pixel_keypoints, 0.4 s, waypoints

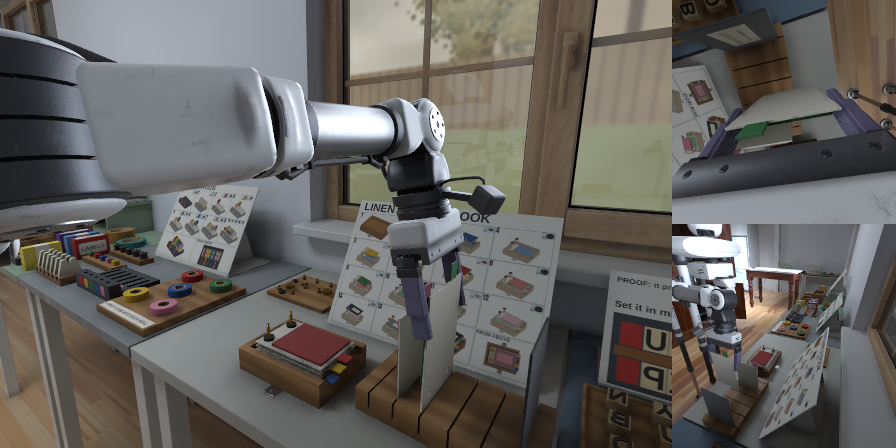R 131 108 448, 18 98 8, -61 18 -77, 100. Base. Camera 392, -1 -98 -21

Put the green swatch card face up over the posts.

R531463449557587477508635477 B500500500
